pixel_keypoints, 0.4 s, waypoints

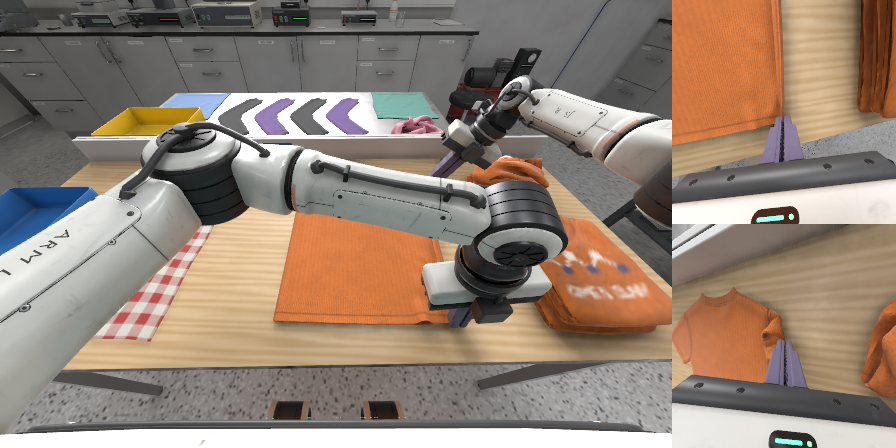R 260 -112 633, -40 52 75, 89 43 18, 2. L 212 166 392, 21 64 74, 98 -15 -15, 3. Base. Head 0 49. Camera 428, 0 -66 -75

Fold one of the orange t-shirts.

R635383475595430483603437483 L636592494627636494610637496 B500500500 E501500
